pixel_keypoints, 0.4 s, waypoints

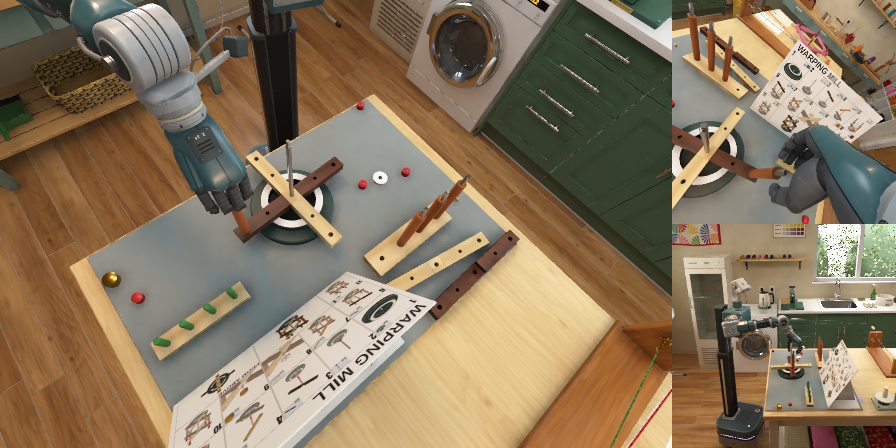R -175 -66 538, -20 27 94, 60 80 -10, 36, tips 15 22 124, 21 72 125, 4 72 125, -12 73 122, -28 76 110. Base. Camera 726, 9 -41 -91

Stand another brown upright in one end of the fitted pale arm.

R390324326392374369412425362t500500500i500500500m500500500r500500500l500500500 B500500500
